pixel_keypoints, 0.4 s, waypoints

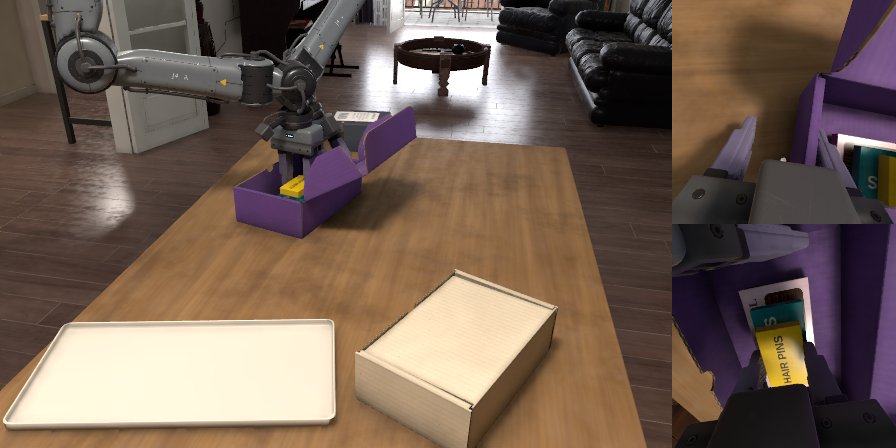R -77 -86 1240, 1 89 46, 87 21 -44, 44. L 12 -122 1349, 51 85 13, -48 41 -78, 62. Base. Camera 552, -1 -89 -46

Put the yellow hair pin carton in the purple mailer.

R460356502446434504478445499 L477348500495427500513409500
